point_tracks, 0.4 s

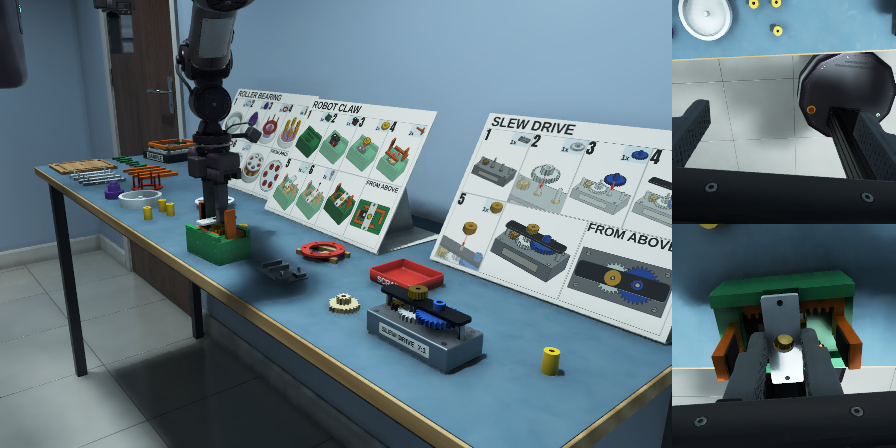R -227 -19 1093, 0 96 28, 69 20 -70, 25. L -451 -371 1213, 0 96 28, 51 24 -82, 110. Base. Camera 375, 0 -96 -29
0: (211.8, 150.2, 1.060)
1: (209.2, 210.8, 1.109)
2: (222.1, 215.4, 1.078)
10: (115.0, -14.3, 1.179)
11: (127.7, 46.8, 1.159)
12: (114.7, 47.2, 1.266)
base: (0.000, 0.000, 0.000)

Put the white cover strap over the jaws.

0: (212.4, 153.4, 1.061)
1: (213.2, 215.1, 1.101)
2: (219.0, 217.2, 1.087)
10: (115.1, -14.3, 1.179)
11: (127.8, 46.8, 1.159)
12: (114.9, 47.2, 1.266)
